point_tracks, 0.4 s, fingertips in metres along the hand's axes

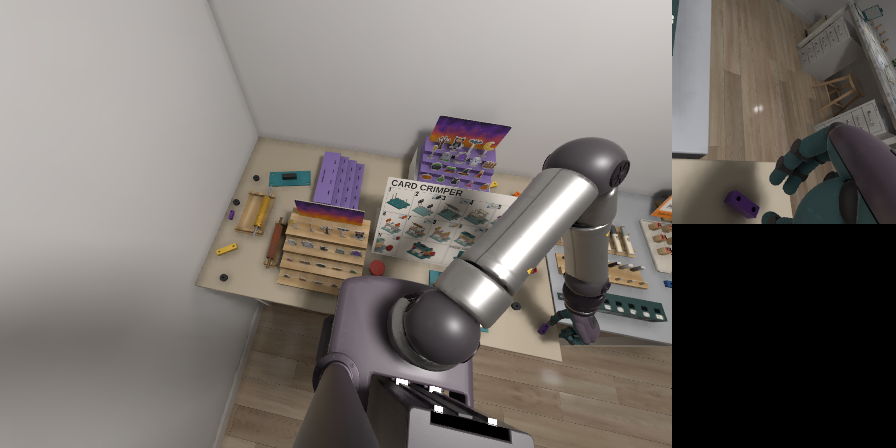R 663 310 748, -12 53 84, 69 65 -31, 23, tips 15 28 124, 24 66 126, 6 66 125, -10 40 66, -21 39 60. Base. Camera 880, 0 -43 -90
0: (598.3, 318.6, 0.647)
1: (551.0, 321.5, 0.754)
2: (564.8, 332.6, 0.741)
3 thumb: (0.015, 0.028, 0.124)
4 index: (0.024, 0.066, 0.126)
5 middle: (0.006, 0.066, 0.125)
6 ring: (-0.010, 0.040, 0.066)
7 little: (-0.021, 0.039, 0.060)
base: (0.000, 0.000, 0.000)

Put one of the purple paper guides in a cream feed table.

0: (582.9, 320.1, 0.689)
1: (540.0, 322.5, 0.797)
2: (553.2, 333.3, 0.783)
3 thumb: (0.015, 0.027, 0.124)
6 ring: (-0.010, 0.041, 0.065)
